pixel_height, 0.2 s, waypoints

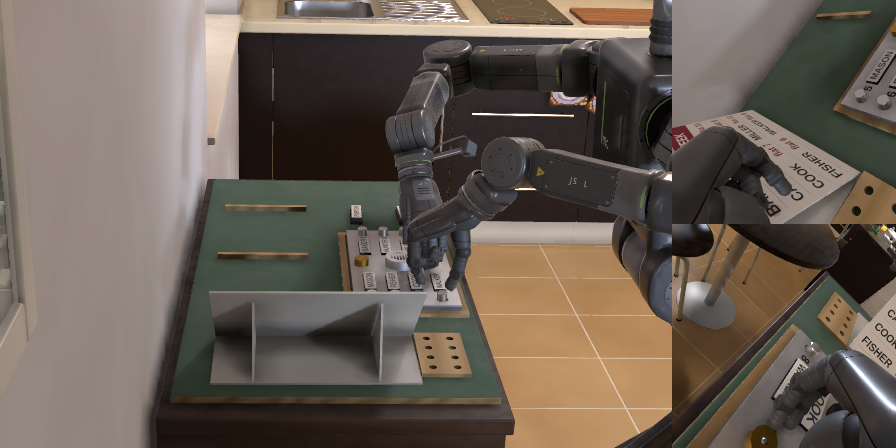R 179 757 1768, 0 100 0, 21 0 -98, 19, tips 10 26 124, 22 55 122, 6 65 125, -10 40 66, -22 39 59. L 160 659 1466, 0 100 0, 92 0 -39, 17, tips 15 -24 125, 16 -69 126, 6 -43 74, -10 -40 66, -22 -39 59. Base. Camera 804, 1 37 93, 100 -3 0

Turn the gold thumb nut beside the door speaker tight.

R442256045500501499499t505503500i501507503m500500500r500500499l500500500 L435277145500500500501t500500500i500500500m500500500r500500500l500500500 B500500500
